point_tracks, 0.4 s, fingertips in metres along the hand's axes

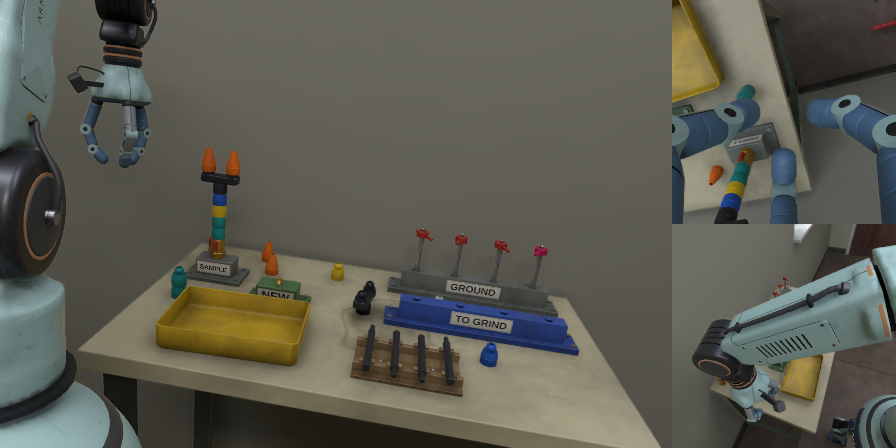R -366 -113 894, -11 97 20, -60 -23 77, 36, tips 0 -26 146, 22 13 146, -22 13 146. Base. Camera 469, 10 -95 -31
0: (121.2, 83.2, 0.870)
1: (123.7, 158.2, 0.873)
2: (114.3, 153.9, 0.916)
3 thumb: (0.000, -0.026, 0.146)
4 index: (0.022, 0.013, 0.146)
5 middle: (-0.022, 0.013, 0.146)
base: (0.000, 0.000, 0.000)

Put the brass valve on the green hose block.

0: (146.0, 109.9, 0.964)
1: (148.5, 177.7, 0.970)
2: (143.3, 172.2, 1.017)
4 index: (0.022, 0.013, 0.147)
5 middle: (-0.022, 0.013, 0.147)
